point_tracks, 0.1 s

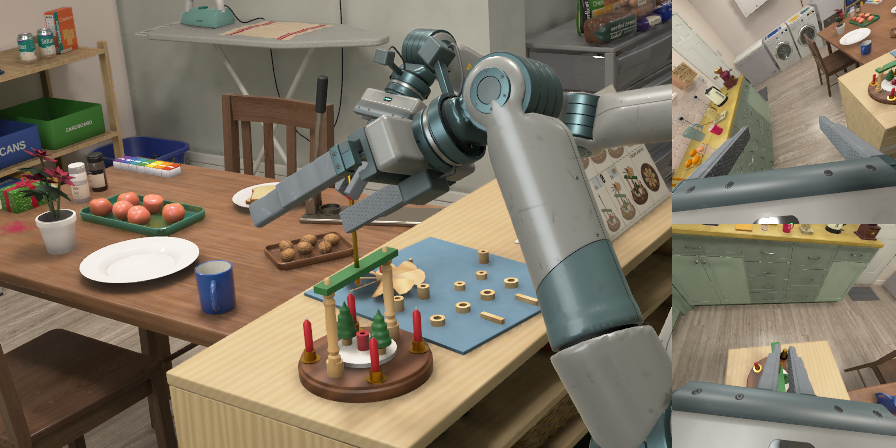R 21 -56 1757, -50 86 -14, -61 -23 76, 14. L -26 -9 1145, -71 41 57, 64 5 77, 128. Base. Camera 876, -9 -93 -35
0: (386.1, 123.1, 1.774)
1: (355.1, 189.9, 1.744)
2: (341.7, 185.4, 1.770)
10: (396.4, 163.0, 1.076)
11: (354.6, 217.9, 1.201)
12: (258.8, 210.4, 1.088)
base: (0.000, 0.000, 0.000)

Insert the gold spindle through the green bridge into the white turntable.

0: (387.9, 152.9, 1.791)
1: (355.1, 218.8, 1.767)
2: (347.2, 215.9, 1.783)
10: (396.3, 163.2, 1.076)
11: (354.5, 218.0, 1.202)
12: (258.7, 210.3, 1.088)
